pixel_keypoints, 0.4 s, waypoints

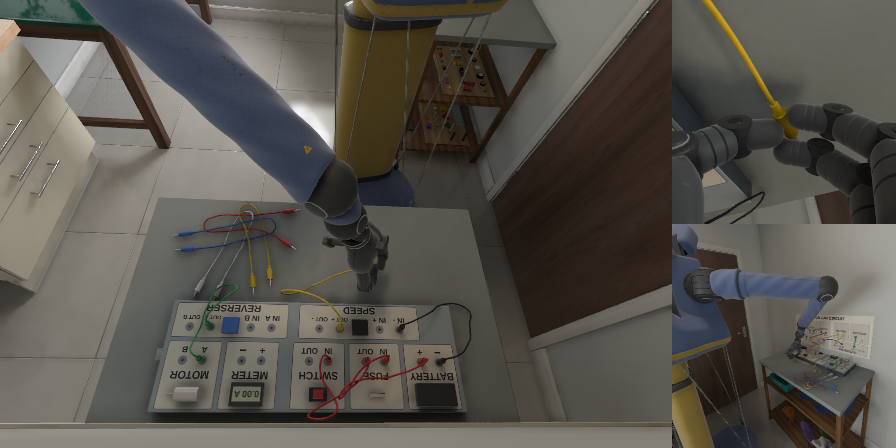R 95 105 816, 30 44 85, 27 -89 37, 0, tips 0 -12 159, 15 11 161, -15 3 158. Base. Camera 793, 8 -51 -86

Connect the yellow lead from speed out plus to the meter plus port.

R528505388534559391535542402t500506496i500491495m500499499 B500500500
